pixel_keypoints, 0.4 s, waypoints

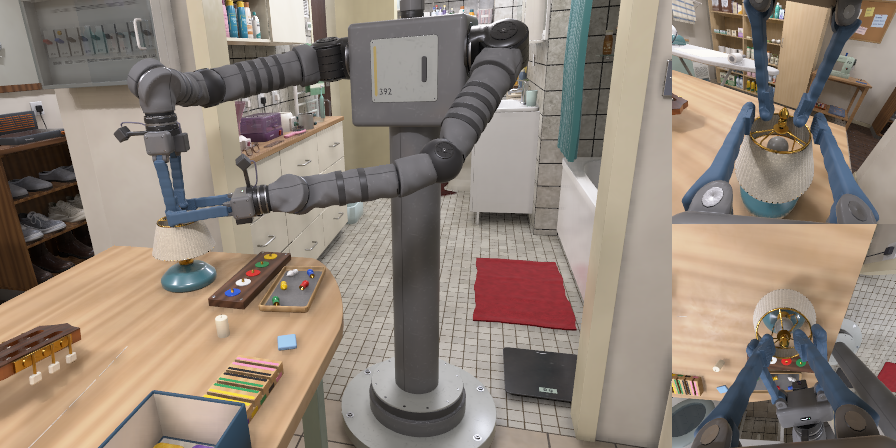R -343 -40 1022, 6 94 33, 0 -33 94, 28. L -337 -27 1029, -99 15 -4, -9 -32 94, 85. Camera 453, -6 -94 -32

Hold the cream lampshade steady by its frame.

R331388500337476500344466500 L399470500350469506338494492
